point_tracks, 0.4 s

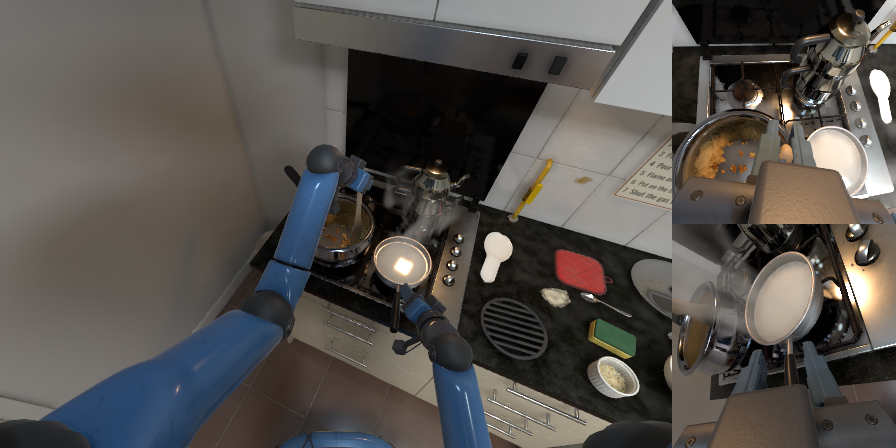R 197 185 773, -8 -26 96, 76 61 22, 42. L 78 -112 807, 45 6 89, 77 49 -41, 14. Base. Head 0 50. Camera 911, 0 -64 -77
0: (428.4, 320.6, 0.657)
1: (402.5, 287.3, 0.766)
2: (419.3, 300.7, 0.780)
10: (345.3, 172.7, 0.699)
11: (368.7, 184.5, 0.800)
12: (358.7, 179.1, 0.814)
base: (0.000, 0.000, 0.000)
head: (0.001, 0.872)

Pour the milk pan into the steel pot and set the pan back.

0: (428.3, 320.5, 0.657)
1: (402.3, 287.3, 0.766)
2: (419.2, 300.7, 0.780)
10: (332.0, 156.9, 0.737)
11: (354.1, 169.0, 0.840)
12: (348.5, 166.0, 0.849)
head: (0.004, 0.871)
